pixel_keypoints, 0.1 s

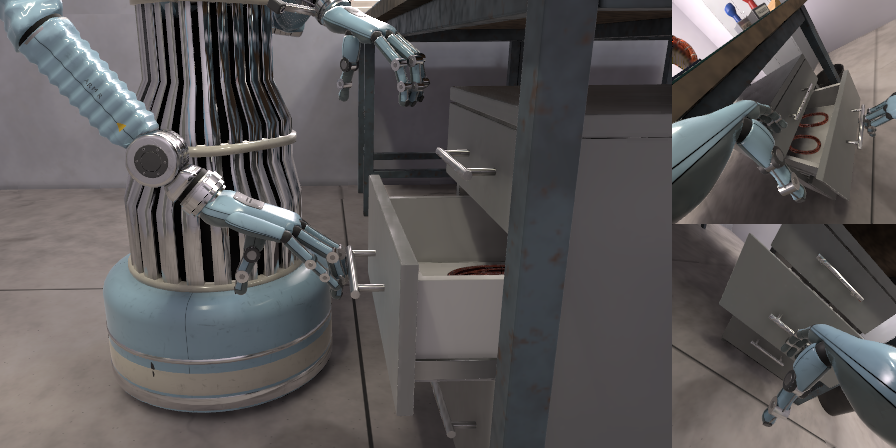R -67 85 795, 0 95 30, 100 0 1, 108, tips 16 23 126, 25 155 127, 7 154 128, -11 156 122, -28 156 103. L 61 -208 910, 1 96 30, -72 -20 66, 108, tips 16 -23 126, 25 -155 127, 6 -155 127, -11 -156 122, -28 -156 103. Camera 347, -1 -96 -30

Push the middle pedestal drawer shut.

R488462498444587499534585498m500505498r500500500 L538187500508303500569309500
